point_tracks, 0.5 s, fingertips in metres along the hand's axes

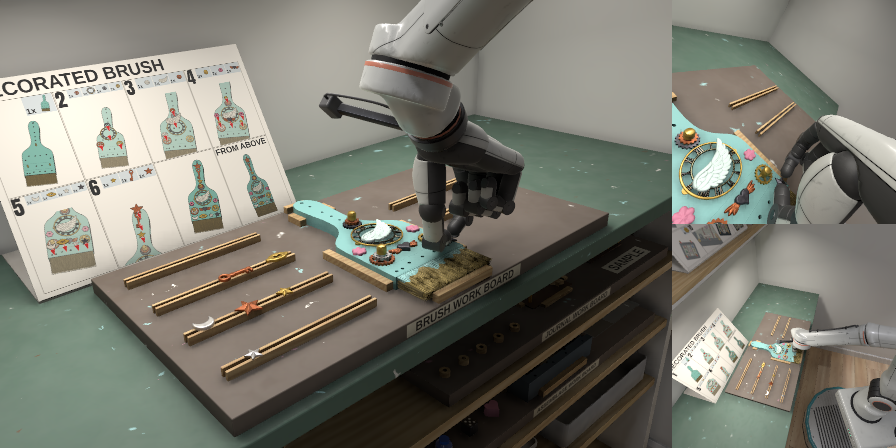R 153 24 811, 6 90 44, 61 -38 69, 3, tips 25 49 155, 26 83 157, 9 63 89, -15 60 80, -31 59 72. Base. Camera 1205, -4 -91 -41
0: (452.6, 155.0, 0.759)
1: (446.6, 244.5, 0.803)
2: (455.0, 237.4, 0.819)
3 thumb: (0.025, 0.049, 0.155)
4 index: (0.026, 0.083, 0.157)
5 middle: (0.009, 0.063, 0.089)
6 ring: (-0.015, 0.060, 0.080)
7 little: (-0.031, 0.059, 0.072)
base: (0.000, 0.000, 0.000)

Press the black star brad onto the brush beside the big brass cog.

0: (452.3, 160.2, 0.761)
1: (447.0, 248.6, 0.807)
2: (454.2, 242.5, 0.820)
3 thumb: (0.026, 0.062, 0.149)
4 index: (0.028, 0.070, 0.150)
5 middle: (0.009, 0.063, 0.090)
6 ring: (-0.015, 0.061, 0.080)
